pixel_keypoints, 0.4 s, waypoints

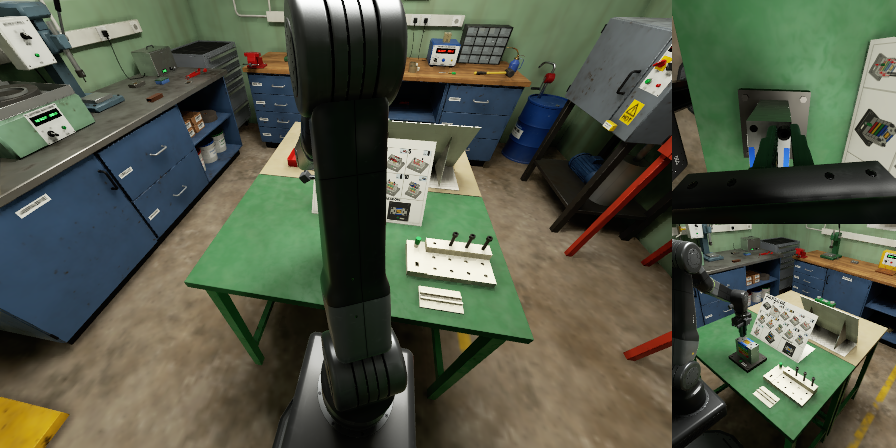R 5 -17 773, 1 71 70, 5 -70 71, 16. Base. Camera 1538, 0 -71 -70

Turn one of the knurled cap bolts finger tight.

R500442501497493510504488490 B500500500
